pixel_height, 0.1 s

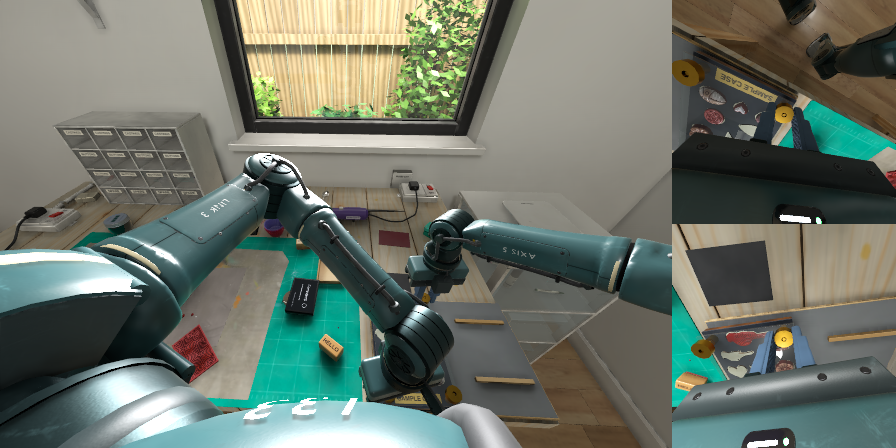R 208 494 323, 0 100 -1, 100 0 6, 23. L 93 494 133, -2 100 2, -97 -1 -23, 23. Base. Head 28 40. Camera 546, 0 64 77, 100 0 0

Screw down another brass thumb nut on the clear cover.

R424297051500554498490 L388391051498553502490 B500500500 E499500
